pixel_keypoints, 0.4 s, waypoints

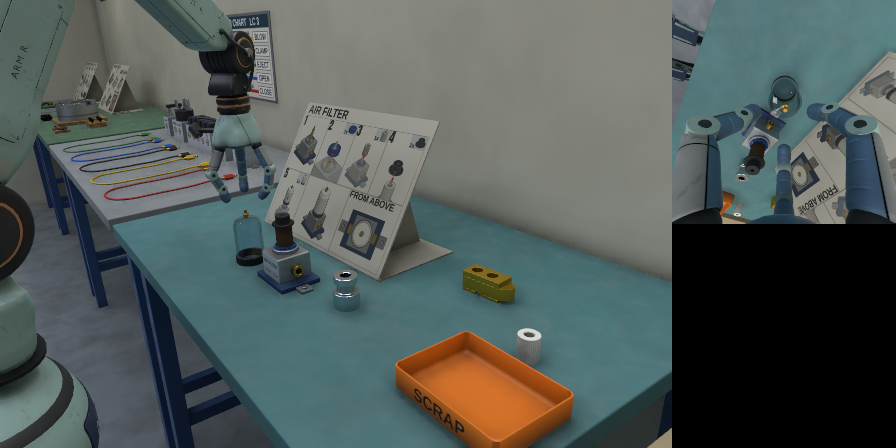R -176 -63 1026, 5 93 36, 77 -27 58, 60, tips 0 -37 146, 33 19 147, -33 19 146. Base. Camera 439, -6 -93 -35

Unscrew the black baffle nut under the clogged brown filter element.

R409341468403438494430437444t500517497i481489496m518489496 B500500500
